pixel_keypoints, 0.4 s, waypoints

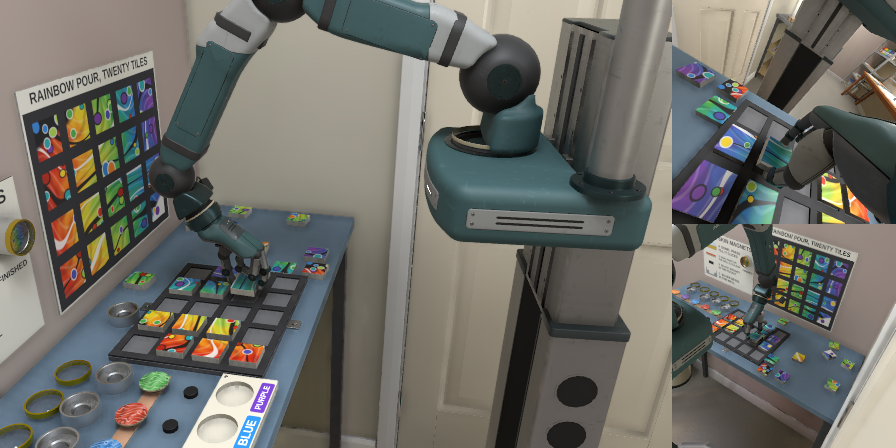R -167 105 1089, -2 83 55, 95 19 -26, 26, tips 16 19 124, 15 75 125, 6 45 63. Base. Camera 593, 2 -91 -41

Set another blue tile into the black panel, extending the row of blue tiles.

R404511504401586503416592507t501510499i501490498m500499501 B500500500
